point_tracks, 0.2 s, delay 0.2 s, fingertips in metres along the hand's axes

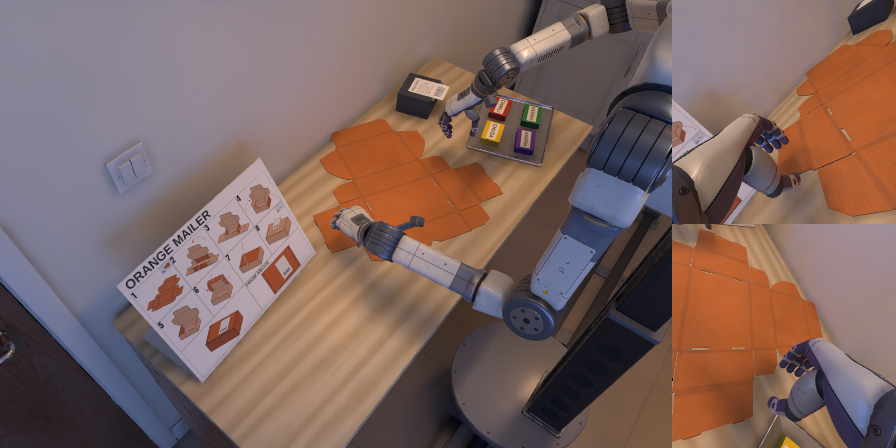R 348 -255 1442, 22 64 73, -95 -4 32, 47, tips 15 16 124, 21 78 125, 4 78 125, -12 78 122, -27 81 109. L 46 23 1313, -13 40 91, 46 83 -30, 47, tips 15 -15 124, 21 -77 125, 4 -78 125, -12 -78 122, -27 -80 109. Base. Camera 1103, 0 -62 -78
0: (457.4, 96.3, 1.354)
1: (472.1, 131.3, 1.431)
2: (447.4, 131.8, 1.453)
3 thumb: (0.015, 0.016, 0.124)
4 index: (0.021, 0.078, 0.125)
5 middle: (0.004, 0.078, 0.125)
6 ring: (-0.012, 0.078, 0.122)
7 little: (-0.027, 0.081, 0.109)
10: (361.5, 212.2, 1.204)
11: (359.6, 243.2, 1.303)
12: (347.1, 221.1, 1.323)
13 thumb: (0.015, -0.015, 0.124)
14 index: (0.021, -0.077, 0.125)
15 middle: (0.004, -0.078, 0.125)
16 ring: (-0.012, -0.078, 0.122)
17 little: (-0.027, -0.080, 0.109)
base: (0.000, 0.000, 0.000)

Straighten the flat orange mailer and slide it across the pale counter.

0: (463.0, 112.2, 1.406)
1: (477.8, 144.3, 1.484)
2: (453.8, 145.8, 1.504)
3 thumb: (0.015, 0.015, 0.124)
4 index: (0.021, 0.078, 0.126)
13 thumb: (0.015, -0.016, 0.124)
